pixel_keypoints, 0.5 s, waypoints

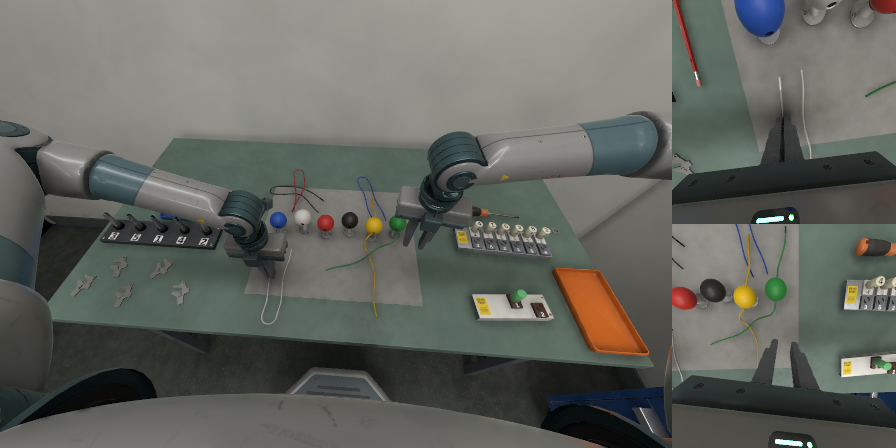R 187 42 603, 2 52 85, 97 19 -14, 24. L -180 133 689, 0 59 81, 100 7 -5, 3. Base. Camera 647, 0 -60 -80

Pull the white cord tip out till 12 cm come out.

R546447614531493587548494593 L445538426457553464451553462 B500500500
